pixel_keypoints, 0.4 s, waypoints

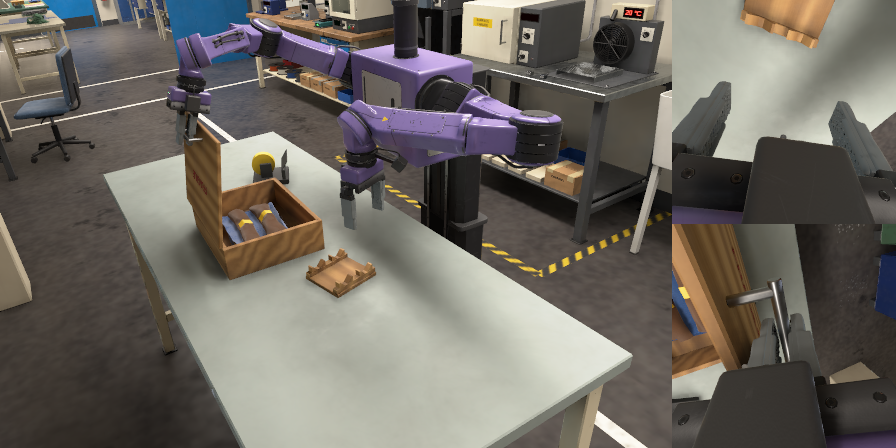R -376 -210 1334, -20 93 31, -86 -1 -51, 14. L 64 -24 1198, 7 87 48, 63 -42 66, 94. Base. Camera 1644, -8 -87 -48

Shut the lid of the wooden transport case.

R373299515367371509357368511 L525408500 B500500500
